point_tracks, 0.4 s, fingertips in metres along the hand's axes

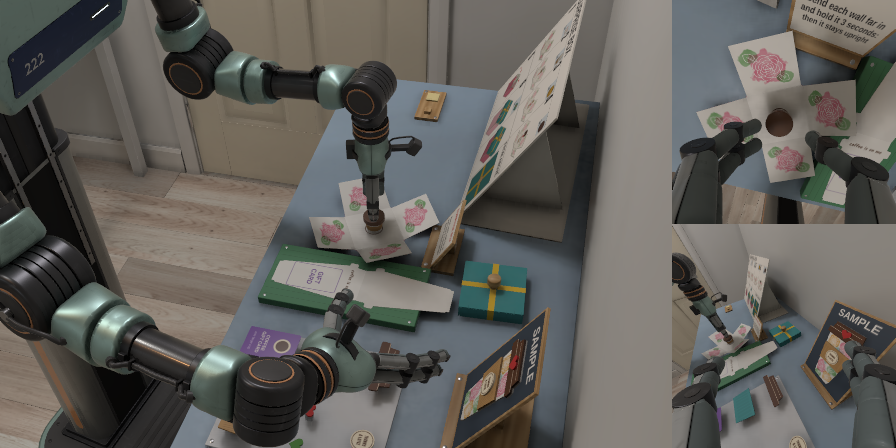R 67 134 1012, 58 -21 79, 75 52 -42, 126, tips 0 -75 146, 12 74 147, -12 74 147. L 66 -41 1418, 6 72 69, -3 70 -72, 47, tips 0 32 146, 12 -32 146, -12 -32 146. Base. Camera 1795, -6 -72 -69
0: (332.2, 362.0, 0.917)
1: (344.1, 297.1, 1.042)
2: (434.5, 363.5, 0.981)
3 thumb: (0.000, -0.075, 0.146)
4 index: (0.012, 0.074, 0.147)
5 middle: (-0.012, 0.074, 0.147)
10: (370.5, 146.4, 1.334)
11: (372.5, 212.8, 1.394)
12: (372.5, 187.1, 1.442)
13 thumb: (0.000, 0.032, 0.146)
14 index: (0.012, -0.032, 0.146)
15 middle: (-0.012, -0.032, 0.146)
base: (0.000, 0.000, 0.000)

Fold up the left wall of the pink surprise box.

0: (332.5, 362.4, 0.917)
1: (344.4, 297.5, 1.042)
2: (434.8, 363.9, 0.981)
10: (370.6, 155.1, 1.350)
11: (373.4, 220.7, 1.409)
12: (373.4, 194.7, 1.457)
13 thumb: (0.000, 0.034, 0.145)
